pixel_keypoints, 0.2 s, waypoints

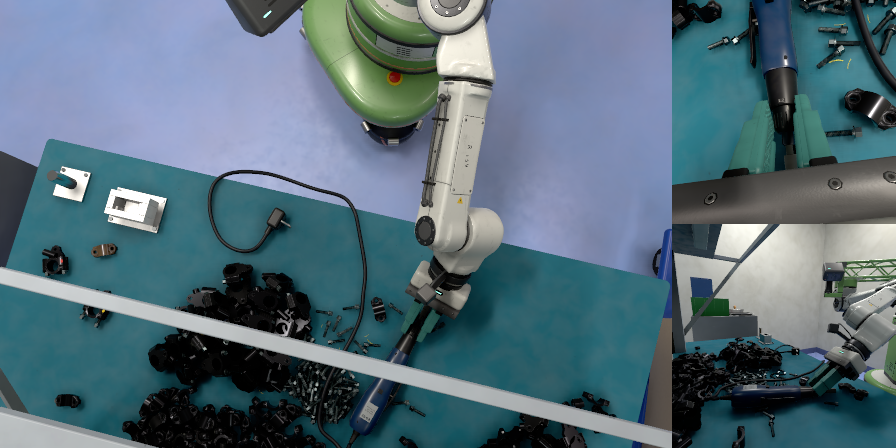R 143 189 968, -33 79 51, -86 -48 18, 21. Camera 1768, -2 -15 -99

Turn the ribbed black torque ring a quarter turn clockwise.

R599576504585660500569646502
